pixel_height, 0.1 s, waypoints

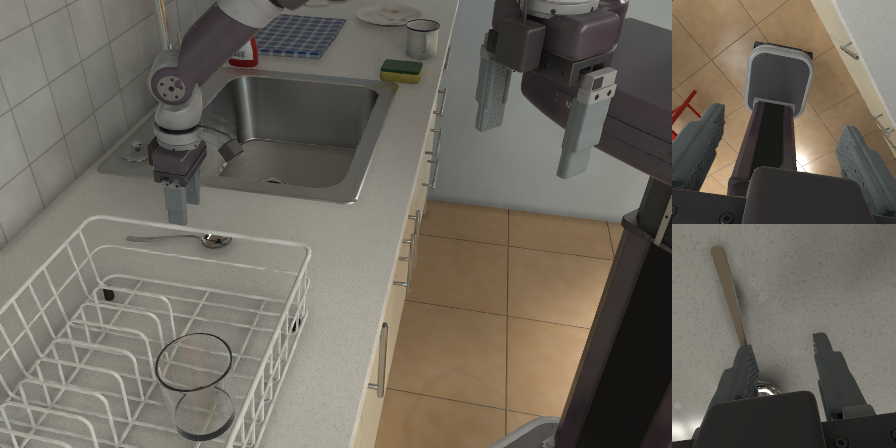R -246 569 826, -9 100 3, 17 -1 98, 47. L 179 278 515, 0 100 0, -53 0 85, 94. Camera 616, 0 59 81, 100 0 0

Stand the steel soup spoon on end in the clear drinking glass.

R172210050501499508500 L529137338500500500500
